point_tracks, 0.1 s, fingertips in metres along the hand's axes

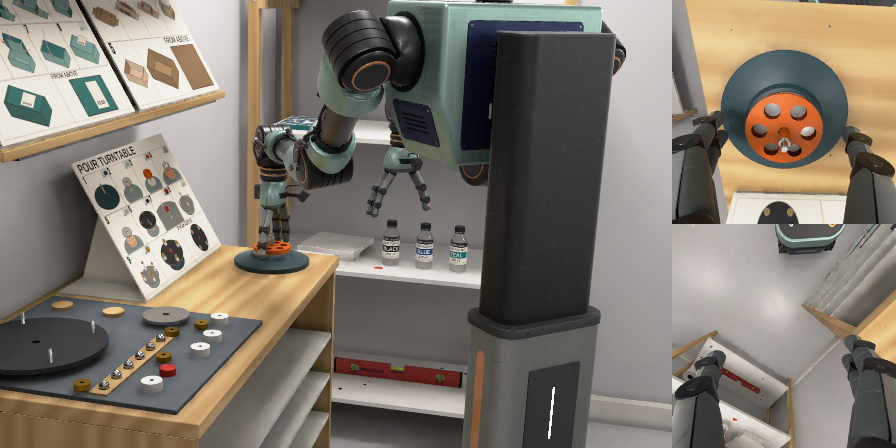R 151 -40 2136, -3 97 25, -88 9 -46, 126, tips 0 -75 146, 12 74 147, -12 74 147. L -143 44 2027, -3 97 25, -24 23 -94, 126, tips 0 74 146, 12 -71 147, -12 -71 147. Base. Camera 595, 3 -97 -25
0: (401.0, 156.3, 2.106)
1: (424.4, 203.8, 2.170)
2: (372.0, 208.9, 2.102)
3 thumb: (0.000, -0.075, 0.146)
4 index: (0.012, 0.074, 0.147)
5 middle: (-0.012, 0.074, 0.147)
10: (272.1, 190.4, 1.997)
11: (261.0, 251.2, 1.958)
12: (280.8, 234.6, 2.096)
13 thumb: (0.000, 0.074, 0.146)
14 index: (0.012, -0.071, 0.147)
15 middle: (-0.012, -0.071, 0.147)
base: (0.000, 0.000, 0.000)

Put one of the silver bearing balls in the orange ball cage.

10: (272.2, 182.5, 1.993)
11: (262.5, 242.1, 1.964)
12: (279.6, 228.2, 2.082)
13 thumb: (0.000, 0.062, 0.146)
14 index: (0.012, -0.059, 0.147)
15 middle: (-0.012, -0.061, 0.147)
